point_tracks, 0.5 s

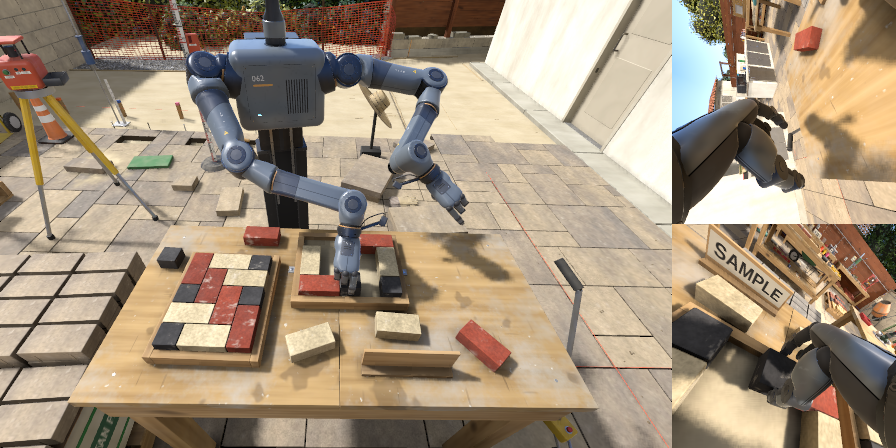R 35 161 847, -6 73 68, -13 67 -73, 33, tips 16 11 124, 26 77 125, 6 45 63, -14 42 56. L 361 -42 922, 59 38 72, -40 -63 66, 50, tips 17 -1 123, 28 -92 125, 6 -44 74, -13 -40 67. Base. Camera 759, 4 -73 -68
0: (351.8, 251.7, 0.765)
1: (348.5, 272.6, 0.866)
2: (346.6, 287.9, 0.827)
3: (0.016, 0.011, 0.124)
4: (0.026, 0.077, 0.125)
5: (0.006, 0.045, 0.063)
6: (-0.014, 0.042, 0.056)
10: (439.5, 191.4, 0.837)
11: (445.3, 202.5, 0.946)
12: (460.6, 216.2, 0.899)
13: (0.017, -0.001, 0.123)
14: (0.028, -0.092, 0.125)
15: (0.006, -0.044, 0.074)
16: (-0.013, -0.040, 0.067)
base: (0.000, 0.000, 0.000)

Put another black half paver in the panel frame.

0: (349.9, 256.0, 0.770)
1: (346.7, 278.4, 0.865)
2: (345.2, 289.5, 0.837)
3: (0.023, 0.048, 0.115)
4: (0.023, 0.042, 0.113)
6: (-0.013, 0.042, 0.056)
10: (439.4, 191.3, 0.837)
11: (445.2, 202.4, 0.946)
12: (460.6, 216.2, 0.899)
13: (0.017, 0.000, 0.124)
14: (0.027, -0.091, 0.125)
15: (0.006, -0.044, 0.075)
16: (-0.013, -0.040, 0.066)
